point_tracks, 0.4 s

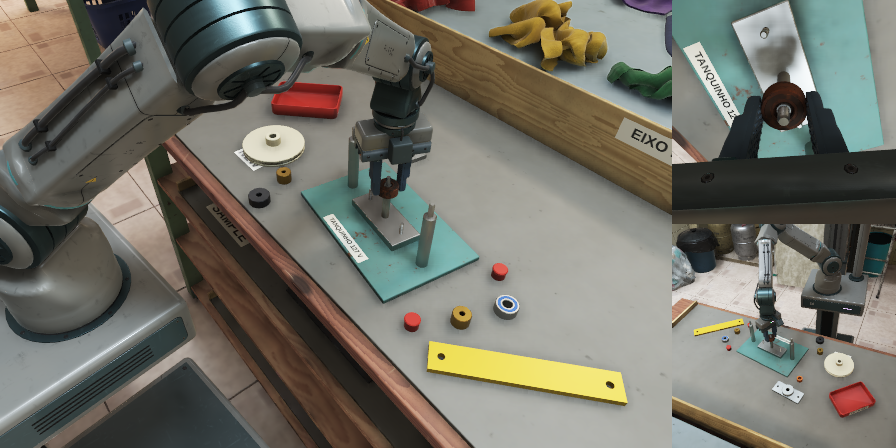R 88 -66 854, 0 71 71, 97 -17 17, 34. Base. Camera 661, 0 -71 -70
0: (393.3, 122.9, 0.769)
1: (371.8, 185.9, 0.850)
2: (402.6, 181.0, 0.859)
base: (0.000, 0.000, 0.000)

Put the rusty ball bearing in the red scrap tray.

0: (395.0, 83.0, 0.729)
1: (376.5, 152.5, 0.810)
2: (400.6, 148.9, 0.817)
